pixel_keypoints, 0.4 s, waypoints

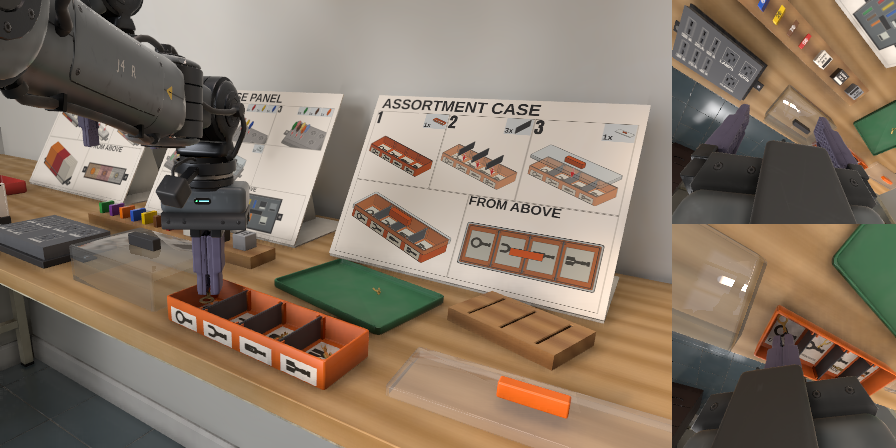R -155 71 610, -3 96 27, 100 1 7, 4. L -326 -130 761, -2 96 27, 100 5 -8, 94. Base. Camera 281, 2 -96 -27

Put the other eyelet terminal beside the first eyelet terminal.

R370470510358609509390609511 L281250500324374500253371501
